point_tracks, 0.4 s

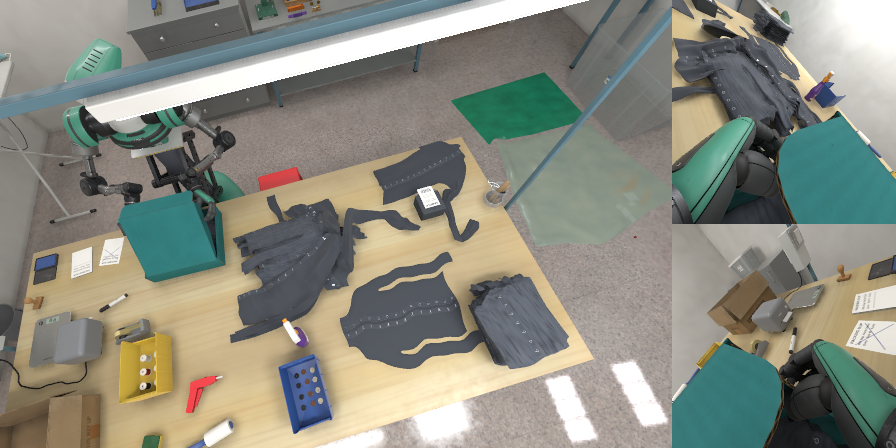R -939 46 1464, 58 81 -4, -81 58 -5, 1, tips 17 43 122, 21 59 125, 5 59 124, -12 60 120, -27 62 109. L -625 -27 1473, -13 99 -6, -99 -14 -2, 2, tips 16 -42 122, 21 -59 124, 4 -59 124, -12 -60 121, -27 -62 109. Base. Camera 1450, -8 -44 -90
0: (119.9, 212.1, 1.469)
1: (136.0, 231.6, 1.464)
2: (132.2, 234.3, 1.463)
3: (0.017, 0.043, 0.122)
4: (0.021, 0.059, 0.125)
5: (0.005, 0.059, 0.124)
6: (-0.012, 0.060, 0.120)
7: (-0.027, 0.062, 0.109)
10: (206.2, 192.2, 1.481)
11: (199.9, 216.9, 1.473)
12: (204.5, 217.6, 1.473)
13: (0.016, -0.042, 0.122)
14: (0.021, -0.059, 0.124)
15: (0.004, -0.059, 0.124)
16: (-0.012, -0.060, 0.121)
17: (-0.027, -0.062, 0.109)
base: (0.000, 0.000, 0.000)

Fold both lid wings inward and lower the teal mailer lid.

0: (125.6, 213.3, 1.512)
1: (141.0, 231.7, 1.501)
2: (137.5, 234.2, 1.500)
3: (0.016, 0.049, 0.120)
4: (0.020, 0.048, 0.121)
5: (0.005, 0.056, 0.123)
10: (210.5, 193.7, 1.524)
11: (203.1, 217.4, 1.510)
12: (207.2, 218.1, 1.510)
13: (0.015, -0.048, 0.120)
14: (0.020, -0.049, 0.121)
15: (0.004, -0.057, 0.124)
